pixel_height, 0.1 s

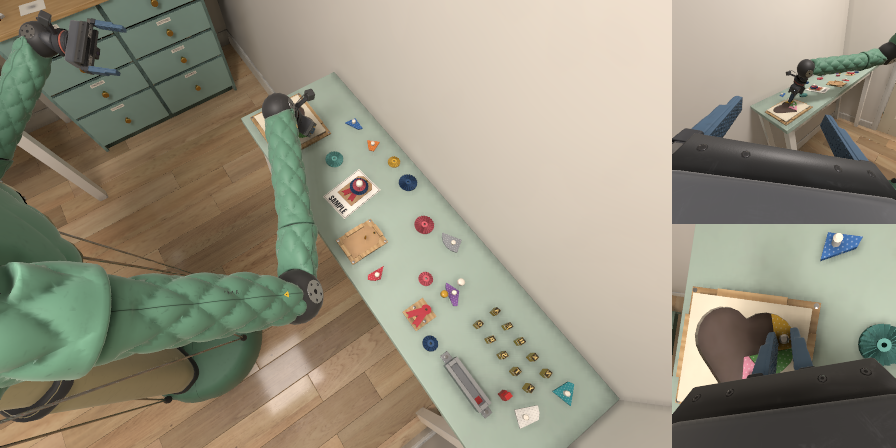R -99 905 713, 30 87 40, 81 0 -59, 19. L -603 669 790, 99 7 -12, -14 37 -92, 110. Base. Camera 936, -1 92 38, 100 1 0

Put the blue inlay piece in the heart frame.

R307126036500501500507 L116049267500500500500 B500500500
